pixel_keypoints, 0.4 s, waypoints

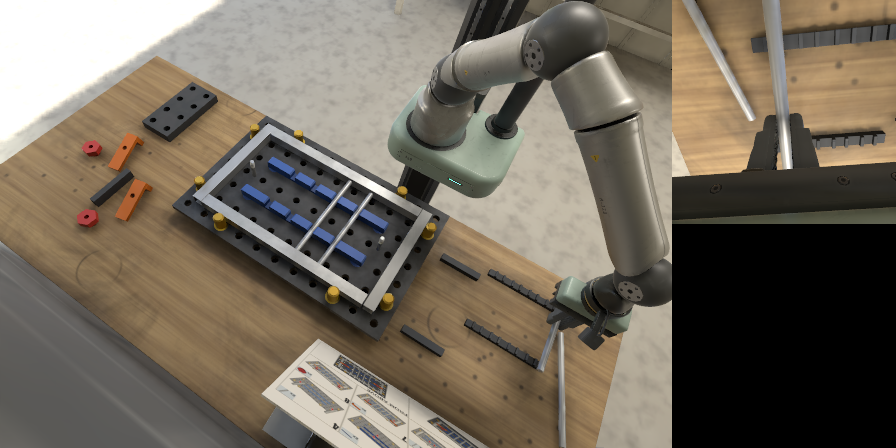R 440 192 753, -7 49 87, -84 -50 22, 11. Base. Camera 807, 7 -49 -87

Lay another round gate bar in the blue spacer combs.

R727571473695609479685601476 B500500500
